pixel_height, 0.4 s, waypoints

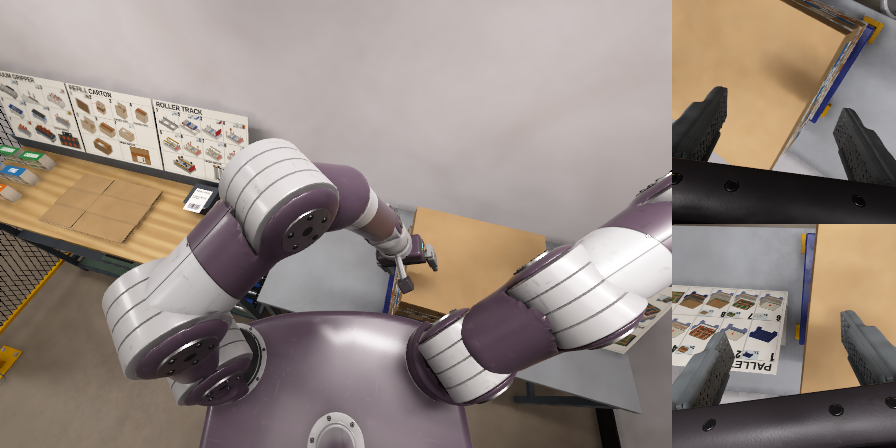R 595 611 238, 4 98 -20, -100 6 6, 94. L 183 620 264, 46 89 1, -88 46 8, 94. Base. Head 0 58. Camera 1085, 0 85 53, 100 0 0

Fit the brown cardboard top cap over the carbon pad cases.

done
